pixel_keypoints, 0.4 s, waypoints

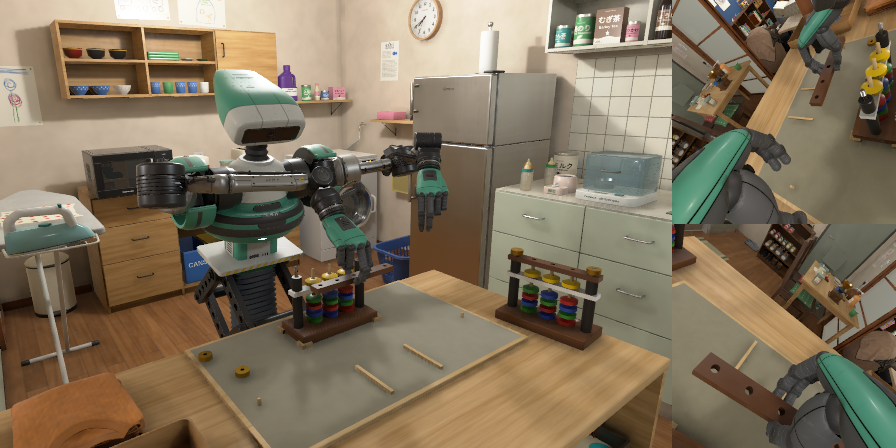R 42 113 1037, 3 96 27, 59 20 -78, 21, tips 15 26 124, 24 62 125, 6 63 125, -10 41 56, -22 41 51. L 224 -4 1214, 2 96 27, 7 -27 96, 54, tips 15 -12 125, 23 -81 126, 6 -81 126, -10 -40 66, -21 -39 59. Base. Camera 557, -2 -96 -27

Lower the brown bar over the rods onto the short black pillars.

R497456544494530537501534549t502515496i499492497m500494498r500501500l500500500 L587427500584491497587501503t500500500i500500500m500500500r500500500l500500500 B500500500
